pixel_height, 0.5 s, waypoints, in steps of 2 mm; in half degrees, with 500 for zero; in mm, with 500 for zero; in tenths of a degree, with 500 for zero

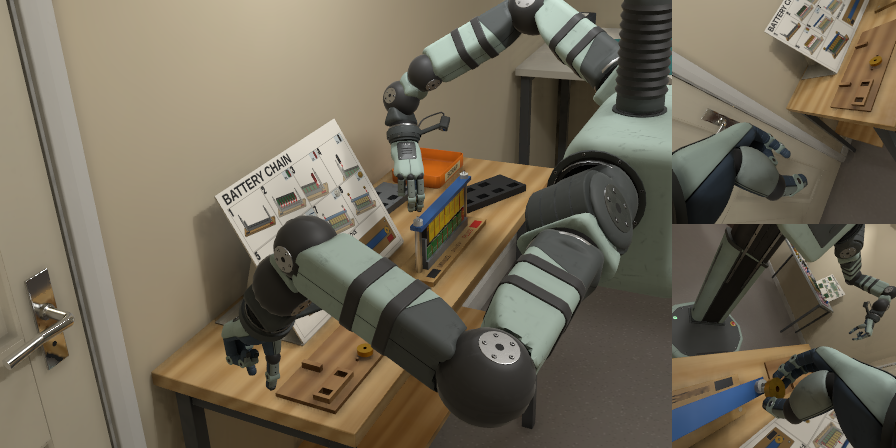R 103 664 1451, -2 100 0, 1 0 -100, 20, tips 12 21 105, 20 55 105, 5 54 105, -8 36 47. L -140 629 880, 0 100 0, 64 -1 -77, 16, tips 13 -19 105, 13 -60 105, 5 -36 62, -9 -34 55. Base. Camera 1623, -3 43 90, 100 7 0

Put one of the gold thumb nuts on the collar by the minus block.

R415205477501500501485t501509498i499495499m500497499r500500501 L260373497500500500501t500500500i500501500m500500500r500500499 B500500500
